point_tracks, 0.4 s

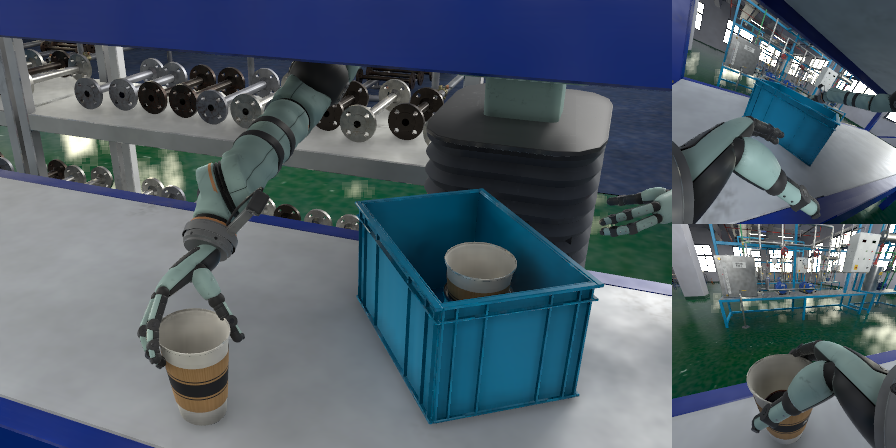R -150 131 740, 36 90 -24, -86 21 -47, 78, tips 13 -3 105, 18 91 102, 3 84 105. L 416 -17 1017, -85 13 51, 43 -38 82, 81, tips 13 10 103, 18 -89 104, 3 -89 105. Camera 1187, 0 -91 -41
0: (166.7, 243.4, 0.769)
1: (240.0, 329.4, 0.763)
2: (155.7, 355.8, 0.717)
3: (0.013, -0.003, 0.105)
4: (0.018, 0.091, 0.102)
5: (0.003, 0.084, 0.105)
10: (698.6, 199.6, 0.956)
11: (612.5, 200.1, 1.058)
12: (606.2, 224.1, 0.976)
13: (0.013, 0.010, 0.103)
14: (0.018, -0.089, 0.104)
15: (0.003, -0.089, 0.105)

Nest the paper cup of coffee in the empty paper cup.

0: (163.6, 215.2, 0.757)
1: (231.6, 304.2, 0.747)
2: (159.5, 325.3, 0.709)
3: (0.013, 0.006, 0.107)
4: (0.017, 0.087, 0.103)
5: (0.003, 0.076, 0.106)
10: (698.2, 199.0, 0.956)
11: (612.1, 199.8, 1.059)
12: (605.9, 223.7, 0.976)
